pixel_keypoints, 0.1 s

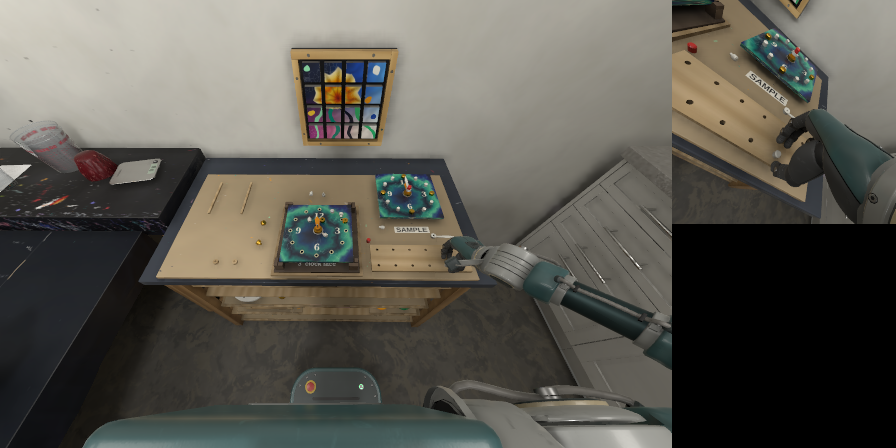R 338 113 668, 1 58 81, 0 -81 58, 28, tips 15 24 124, 24 67 125, 6 67 126, -10 41 62, -22 40 57. Base. Head 0 54. Camera 1455, 0 -59 -81

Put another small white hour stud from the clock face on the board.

R632521486615562492611544485t500503499i500500500m500500500r500500502l500500501 B500500500
